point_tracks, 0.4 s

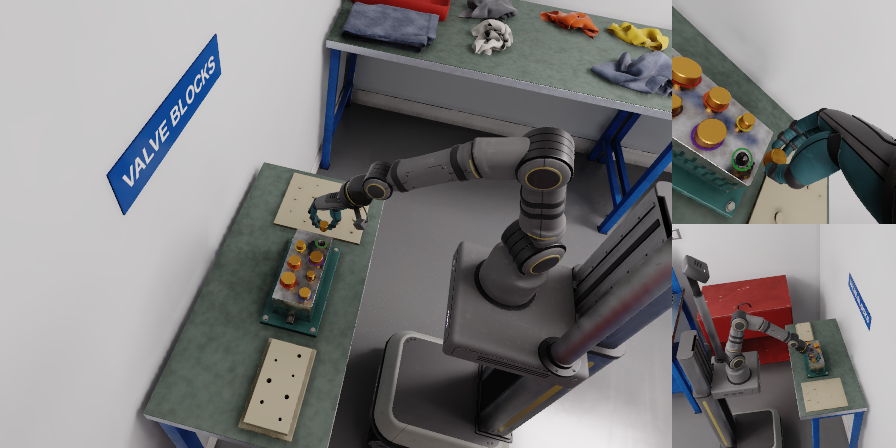R -27 1 1123, -9 61 78, -93 -33 15, 16, tips 13 26 104, 20 54 105, 5 55 105. Base. Camera 1018, 9 -61 -78
0: (327.3, 189.7, 1.029)
1: (330.5, 225.8, 1.120)
2: (316.5, 220.9, 1.126)
3: (0.013, 0.026, 0.104)
4: (0.020, 0.054, 0.105)
5: (0.005, 0.055, 0.105)
base: (0.000, 0.000, 0.000)

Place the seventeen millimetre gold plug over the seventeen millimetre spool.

0: (325.0, 202.2, 1.027)
1: (325.6, 236.3, 1.119)
2: (317.2, 233.4, 1.122)
3: (0.014, 0.038, 0.100)
4: (0.019, 0.048, 0.104)
5: (0.005, 0.049, 0.103)
base: (0.000, 0.000, 0.001)
